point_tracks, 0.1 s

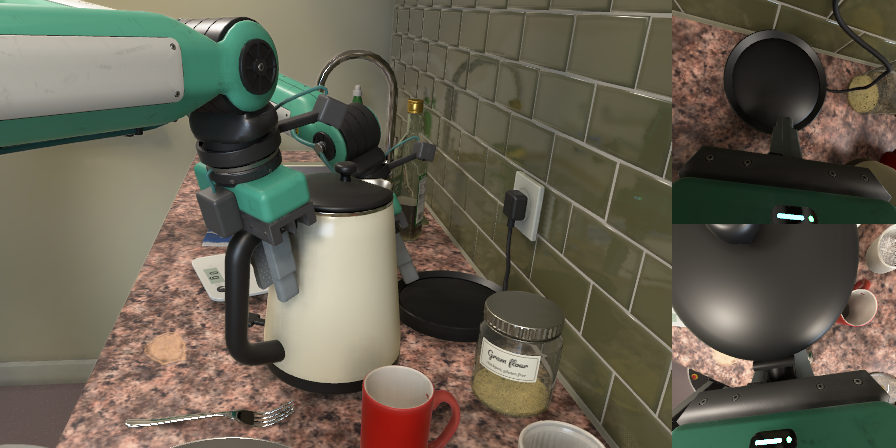R -58 54 541, 16 85 51, 66 29 -69, 23. L 101 67 781, 42 89 18, 4 18 -98, 0. Camera 403, 3 -93 -36
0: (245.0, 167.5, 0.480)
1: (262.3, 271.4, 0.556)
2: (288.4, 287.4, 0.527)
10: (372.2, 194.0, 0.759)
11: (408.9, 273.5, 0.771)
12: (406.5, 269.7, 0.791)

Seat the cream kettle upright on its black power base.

0: (239.8, 162.1, 0.477)
1: (268.2, 269.3, 0.547)
2: (280.6, 276.7, 0.533)
10: (378.0, 205.4, 0.763)
11: (415.1, 284.2, 0.774)
12: (412.6, 280.1, 0.794)
